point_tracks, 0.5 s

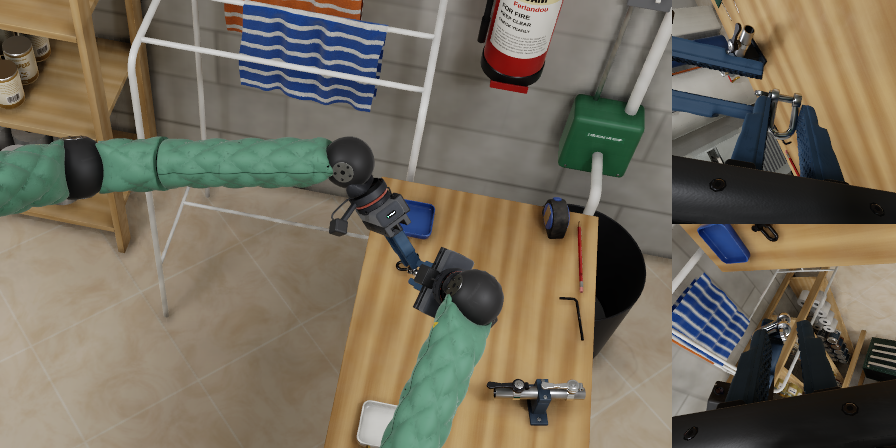R 146 88 1724, -32 -12 94, -43 90 -3, 22. L 130 62 1752, 52 80 28, -32 -12 94, 23. Camera 1619, 6 -60 -80
0: (449.0, 286.4, 1.612)
1: (424.4, 262.7, 1.725)
2: (414.0, 284.8, 1.724)
10: (374.2, 203.3, 1.718)
11: (404.5, 256.6, 1.772)
12: (414.0, 260.5, 1.732)

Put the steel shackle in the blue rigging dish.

0: (448.9, 286.3, 1.612)
1: (421.7, 268.4, 1.725)
2: (416.7, 279.0, 1.724)
10: (374.1, 203.2, 1.718)
11: (406.9, 257.5, 1.761)
12: (411.3, 259.3, 1.743)
